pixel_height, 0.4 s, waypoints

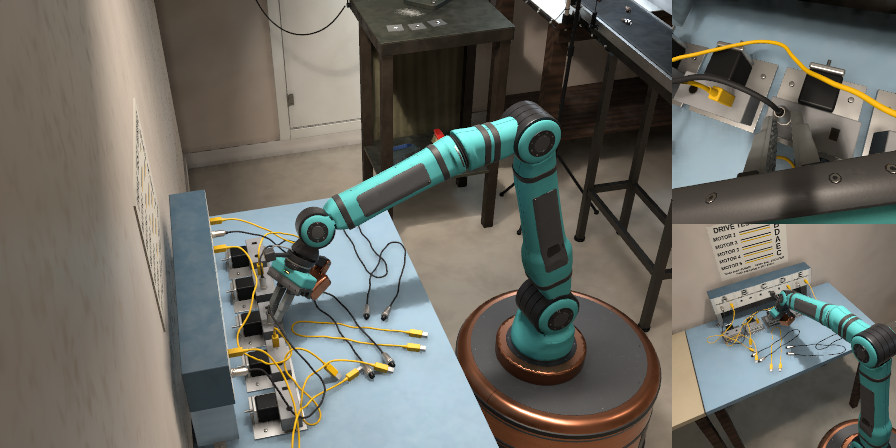R -193 1217 1317, -46 79 -41, -66 1 75, 16. Base. Camera 1283, -2 59 81, 100 4 0

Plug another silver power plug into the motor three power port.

R274313065500500500516 B500500500
